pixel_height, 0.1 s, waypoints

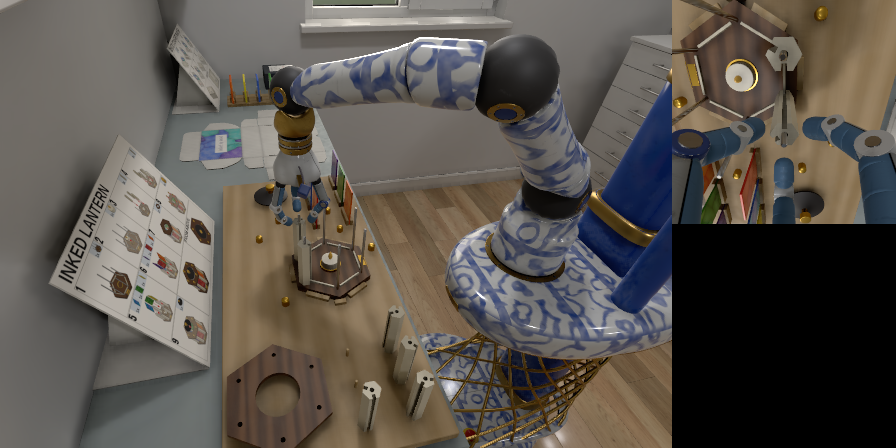R -61 476 604, 1 100 0, -95 1 30, 36, tips 0 -26 147, 23 13 147, -22 13 147. Base. Camera 639, 2 64 77, 100 -3 0

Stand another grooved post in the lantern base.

R307213188500511500501t500500500i500500500m500500500 B500500500
